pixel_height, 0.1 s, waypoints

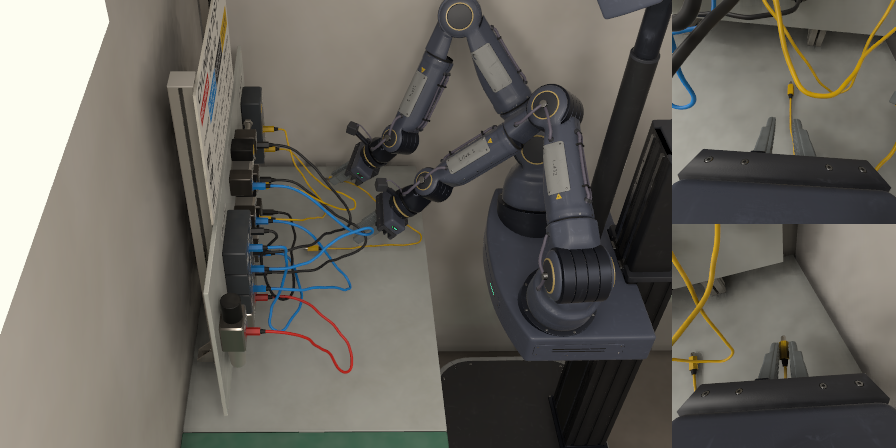R 6 1383 1553, -67 71 21, 26 -4 96, 13. L 60 1393 1366, -72 69 0, 1 0 100, 24. Base. Camera 1466, 0 71 71, 100 0 0

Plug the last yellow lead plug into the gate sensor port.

R335176082500500500487 L329233059500501502500 B500500500
